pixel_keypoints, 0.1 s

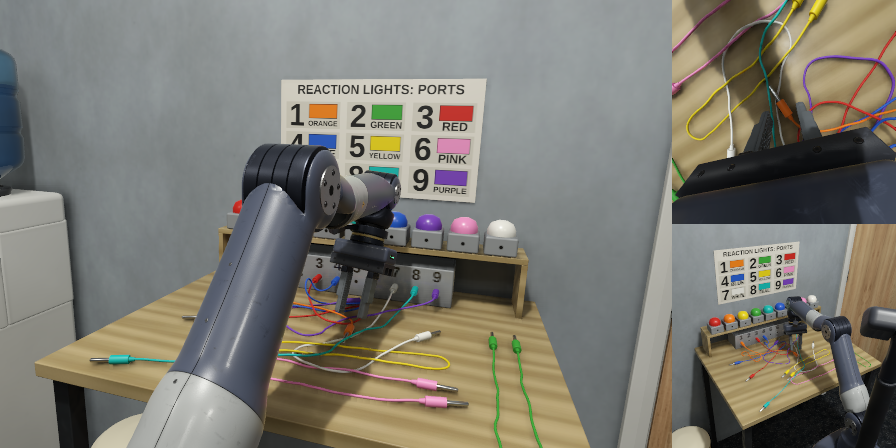R 29 154 803, -23 97 -9, -83 -15 54, 37. Base. Camera 1175, 3 -98 -20

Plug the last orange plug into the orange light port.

R530539503526639506505630500
